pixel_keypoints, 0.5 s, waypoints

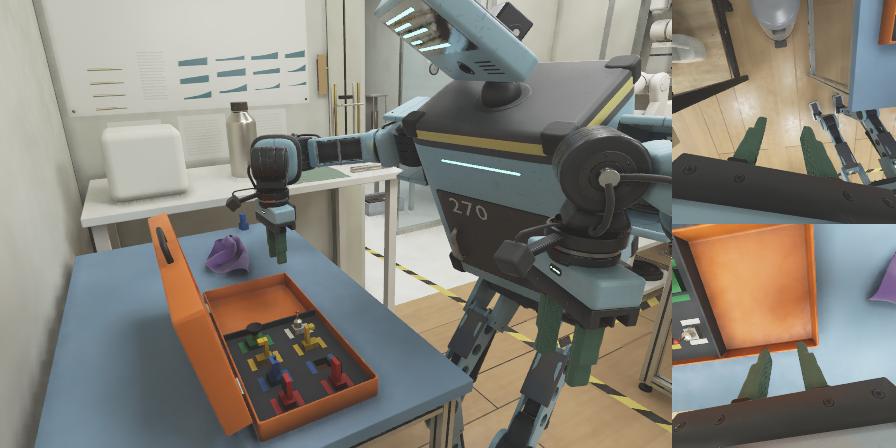R -131 69 930, 3 94 35, -52 -28 80, 33. L 244 144 449, 2 94 34, -11 -34 94, 44. Base. Camera 1293, -3 -94 -34

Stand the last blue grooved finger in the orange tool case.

R422447653431518648422508646 L742546500 B500500500
